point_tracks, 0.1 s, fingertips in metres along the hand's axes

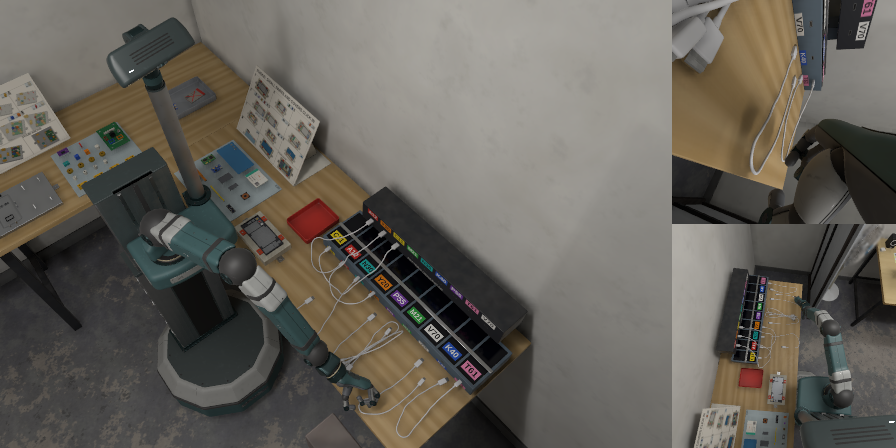R 78 557 1639, 13 98 16, 99 -14 5, 20, tips 17 23 106, 17 71 108, 6 43 74. Base. Camera 1703, -3 -57 -82
0: (356.2, 371.7, 1.619)
1: (354.4, 410.2, 1.638)
2: (367.5, 408.1, 1.640)
3 thumb: (0.017, 0.023, 0.106)
4 index: (0.017, 0.071, 0.108)
5 middle: (0.006, 0.043, 0.074)
base: (0.000, 0.000, 0.000)

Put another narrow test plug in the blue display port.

0: (355.9, 370.6, 1.610)
1: (354.1, 409.3, 1.629)
2: (367.4, 407.2, 1.631)
3 thumb: (0.017, 0.022, 0.107)
4 index: (0.017, 0.071, 0.107)
5 middle: (0.007, 0.043, 0.074)
